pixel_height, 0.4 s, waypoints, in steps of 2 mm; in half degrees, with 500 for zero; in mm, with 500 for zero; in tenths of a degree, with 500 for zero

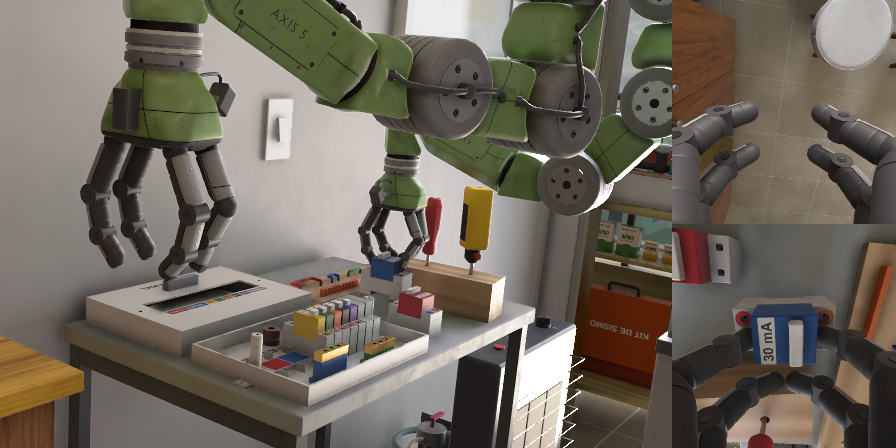R 130 378 1528, 1 100 1, -86 0 51, 39, tips 18 -27 146, 18 29 146, -18 8 141, -18 -8 141. L -132 188 719, 0 100 0, 87 0 -50, 39, tips 18 28 146, 18 -27 146, -18 -27 146, -18 28 147. Base. Camera 1313, 2 21 98, 100 -8 0

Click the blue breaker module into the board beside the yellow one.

R378230495500452499486t500515496i500478494m500499499r500500500 L156252562500500500499t500500500i500500500m500500500r500500500 B500500500
